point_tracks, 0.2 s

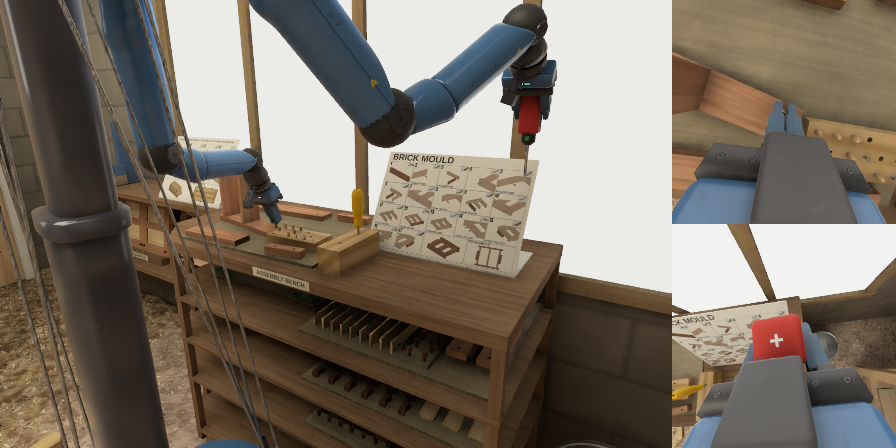R 431 -248 954, 41 49 77, 83 14 -53, 46. L -196 -18 1406, 26 75 61, 84 14 -52, 6. Base. Camera 455, -3 -95 -30
0: (527.1, 68.8, 0.861)
1: (515.1, 110.3, 0.971)
2: (547.5, 110.3, 0.936)
10: (261.3, 188.1, 1.332)
11: (277.7, 218.1, 1.399)
12: (271.5, 217.1, 1.413)
base: (0.000, 0.000, 0.000)

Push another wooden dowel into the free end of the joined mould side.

0: (526.8, 68.5, 0.862)
1: (517.1, 110.0, 0.969)
2: (544.8, 110.0, 0.939)
10: (261.2, 190.0, 1.335)
11: (276.9, 219.9, 1.402)
12: (272.2, 219.1, 1.413)
